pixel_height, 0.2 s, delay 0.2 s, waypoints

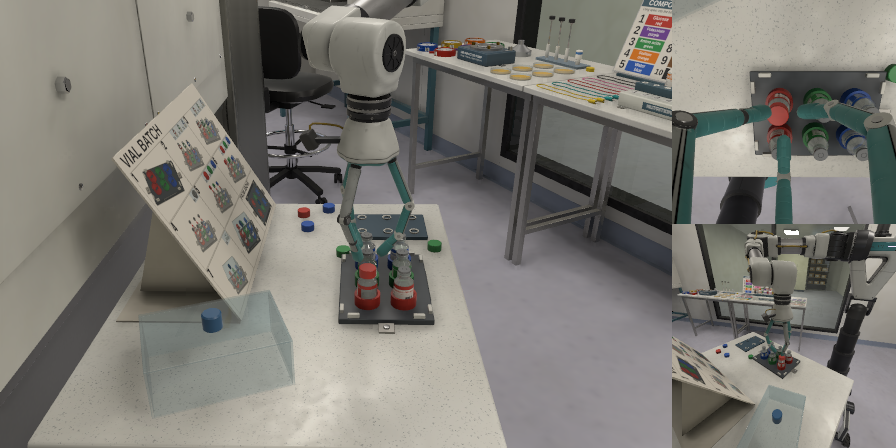R 40 434 786, -1 100 -1, 53 1 85, 31, tips 0 -22 199, 19 11 199, -19 11 199. Base. Camera 536, -1 45 90, 100 1 0

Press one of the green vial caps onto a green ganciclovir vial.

R347222083501500499503t500498501i502501500m499500500 B500501500
